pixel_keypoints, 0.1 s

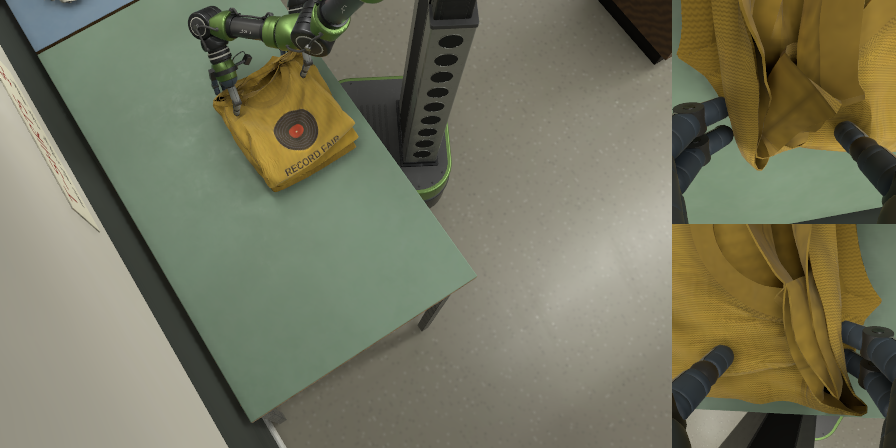R -116 -459 2058, -17 60 78, -52 -73 45, 76, tips 0 -47 146, 12 46 147, -12 47 147. L -300 -346 2027, -2 54 84, 53 72 -45, 76, tips 0 47 145, 12 -46 146, -12 -46 146. Base. Camera 2715, -1 -29 -96

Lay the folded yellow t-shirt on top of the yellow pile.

R464204501467273500449239502t500500500i500500500m500505500 L387266500400330499383294501t500500500i500500500m500500500 B500500500
